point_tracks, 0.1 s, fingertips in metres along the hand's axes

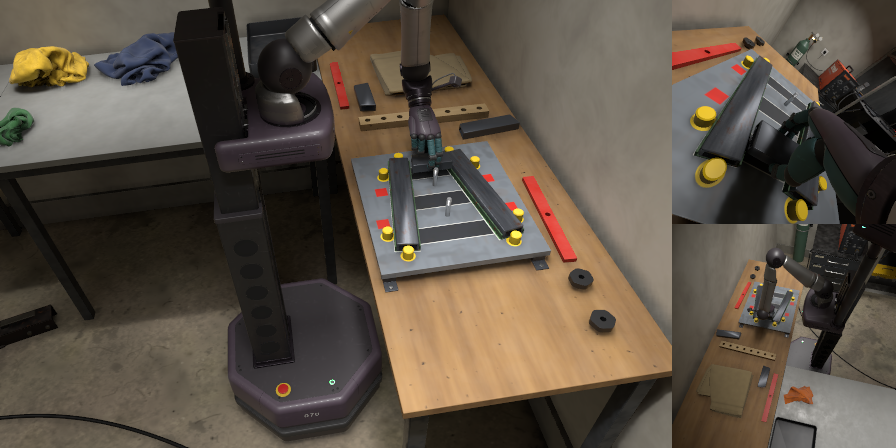R 246 -170 1419, 7 82 56, 12 55 -82, 45, tips 15 17 124, 24 77 126, 6 77 125, -10 43 56, -22 42 51. Base. Camera 1804, -6 -72 -70
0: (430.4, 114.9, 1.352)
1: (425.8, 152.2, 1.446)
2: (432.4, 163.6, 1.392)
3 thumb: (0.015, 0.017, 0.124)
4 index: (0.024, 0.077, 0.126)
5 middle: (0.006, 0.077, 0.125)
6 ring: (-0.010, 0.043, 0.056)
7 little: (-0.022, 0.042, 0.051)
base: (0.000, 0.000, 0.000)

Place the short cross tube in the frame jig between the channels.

0: (430.3, 116.7, 1.356)
1: (426.5, 155.1, 1.444)
2: (431.5, 163.8, 1.403)
3 thumb: (0.018, 0.050, 0.115)
4 index: (0.023, 0.060, 0.122)
5 middle: (0.006, 0.061, 0.120)
7 little: (-0.021, 0.042, 0.051)
